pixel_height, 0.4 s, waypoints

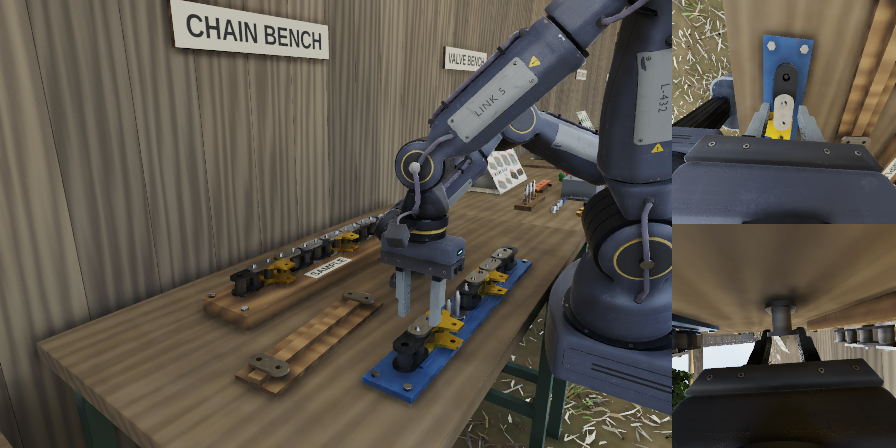R 184 355 955, 33 48 81, -92 -1 39, 36. L 117 312 586, -1 100 0, -79 -1 61, 40. Base. Camera 397, -1 28 96, 100 2 0

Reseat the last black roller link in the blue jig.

R417253038499500501516 L418311085 B500500500
